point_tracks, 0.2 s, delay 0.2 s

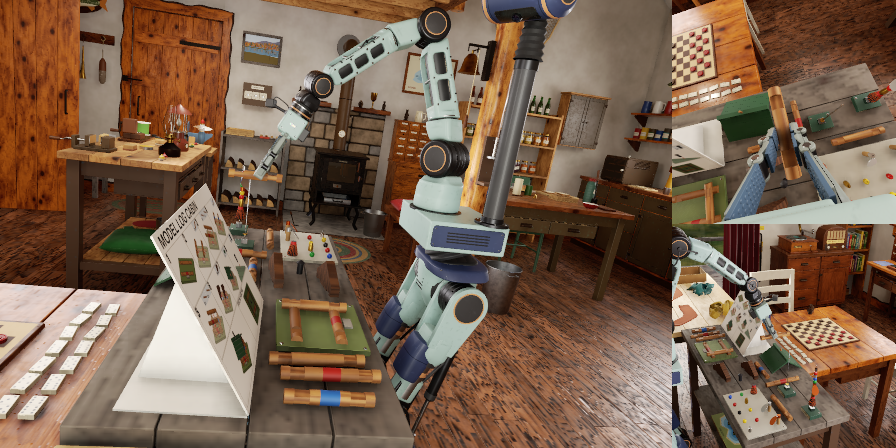R -206 -148 1299, -57 81 14, -12 -25 96, 22. Base. Camera 457, 14 -96 -23
0: (284.8, 133.3, 1.283)
1: (260.4, 170.7, 1.279)
2: (261.0, 168.5, 1.320)
base: (0.000, 0.000, 0.000)

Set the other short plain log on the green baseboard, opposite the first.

0: (294.2, 148.0, 1.206)
1: (268.4, 187.2, 1.212)
2: (268.6, 185.7, 1.233)
